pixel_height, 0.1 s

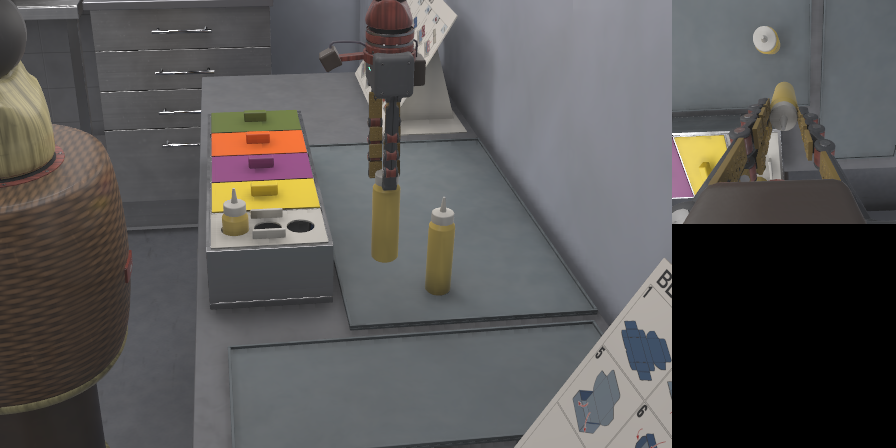R 76 522 1147, 1 100 0, 12 0 -99, 32. Base. Camera 749, 0 47 88, 100 -1 0

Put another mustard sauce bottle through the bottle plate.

R356143260500500501495 B500500500
